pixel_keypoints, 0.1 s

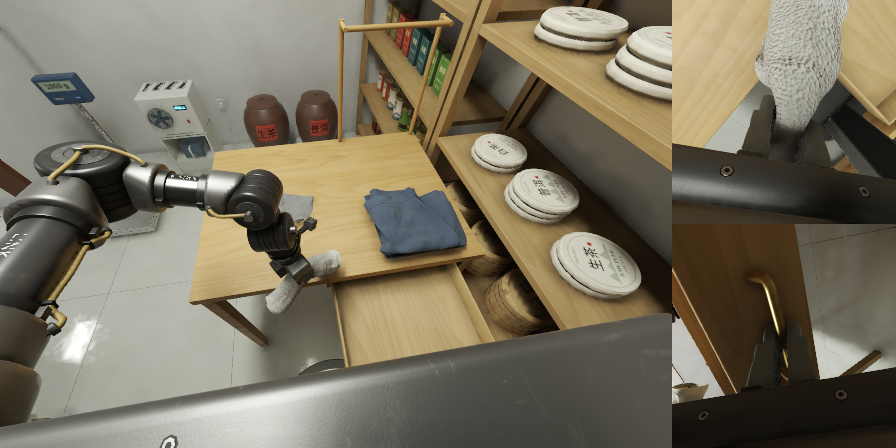R 250 441 655, -12 -37 92, 9 92 38, 8. L -87 132 640, 17 56 81, 62 58 -53, 19. Base. Head -9 54. Camera 1503, 0 -58 -81

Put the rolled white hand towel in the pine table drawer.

R618826499593742502592749497 L454561475474597480466585474 B500500500 E499500
